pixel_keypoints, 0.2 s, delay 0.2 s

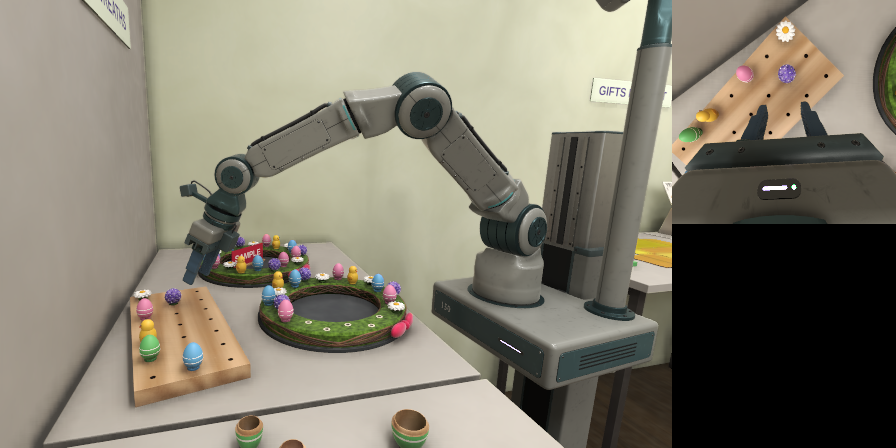R -280 99 780, -43 86 26, 22 -18 96, 47. Base. Camera 358, 3 -98 -19

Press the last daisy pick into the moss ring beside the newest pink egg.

R348492547315571537332557535 B500500500
